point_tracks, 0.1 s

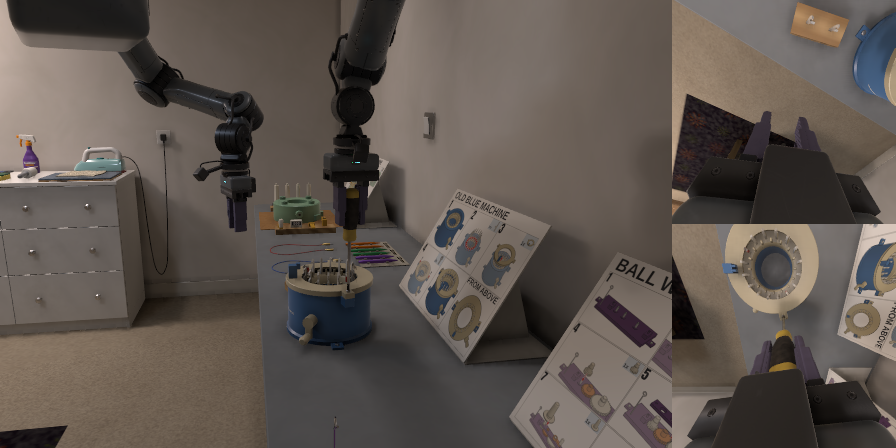R 27 -11 950, -1 97 22, 94 -6 33, 30. L -240 2 1214, 0 97 23, 48 20 -85, 36. Base. Camera 473, 1 -97 -23
0: (350.3, 153.8, 0.923)
1: (336.7, 217.9, 0.941)
2: (361.1, 216.3, 0.958)
10: (234.2, 174.8, 1.186)
11: (240.2, 226.2, 1.190)
12: (233.1, 221.6, 1.237)
base: (0.000, 0.000, 0.000)

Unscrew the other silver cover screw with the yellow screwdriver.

0: (348.6, 155.5, 0.922)
1: (344.2, 219.5, 0.943)
2: (351.4, 217.9, 0.957)
10: (234.0, 174.8, 1.186)
11: (240.0, 226.2, 1.190)
12: (232.9, 221.6, 1.237)
